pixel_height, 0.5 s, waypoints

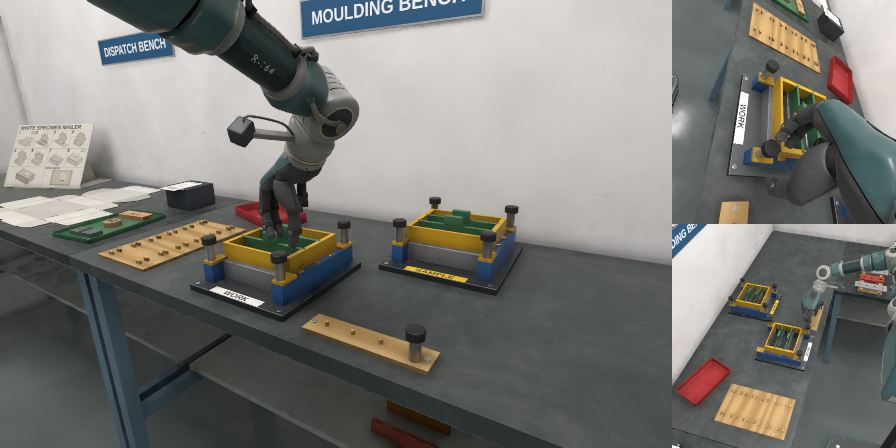R -89 204 595, 0 100 1, -57 -1 82, 40, tips 14 19 124, 23 74 125, 6 74 125, -10 40 66, -21 39 60. Base. Camera 347, -1 30 95, 100 3 0

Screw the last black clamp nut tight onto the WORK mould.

R347264120501576500501t500500500i501500500m500500500l500500500 B500500500
